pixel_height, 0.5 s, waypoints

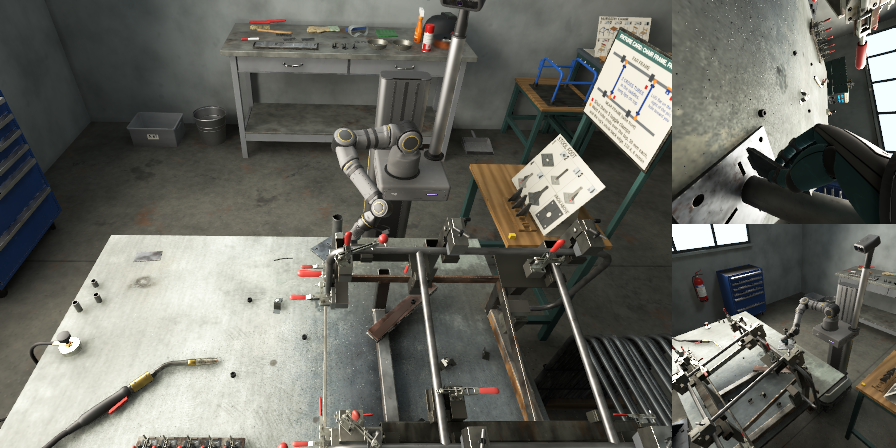R 72 1122 1173, -31 87 39, -70 7 -71, 0, tips 13 32 105, 18 45 103, 4 44 102. Base. Camera 1198, 2 66 76, 100 -3 0

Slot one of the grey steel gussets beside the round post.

R344244067500500500500t500514495i499493497m500493496 B500500500
